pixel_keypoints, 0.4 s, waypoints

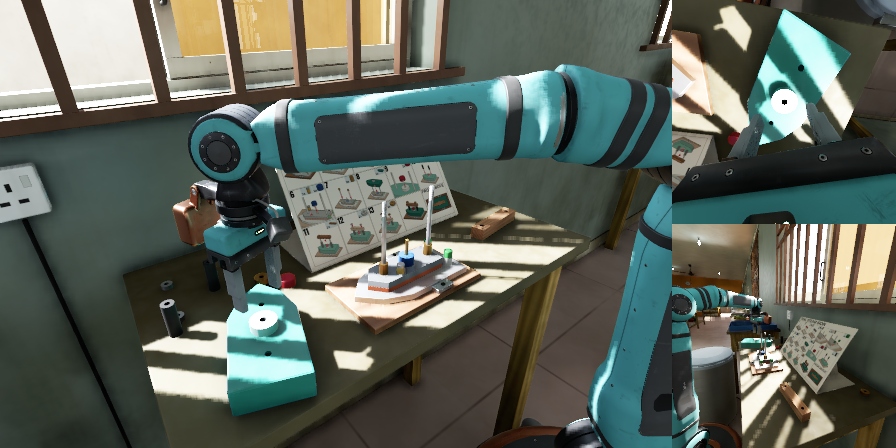R -117 100 557, 5 90 44, -57 39 -72, 60. Camera 448, -5 -89 -44

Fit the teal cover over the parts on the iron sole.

R416543544444621538408664543
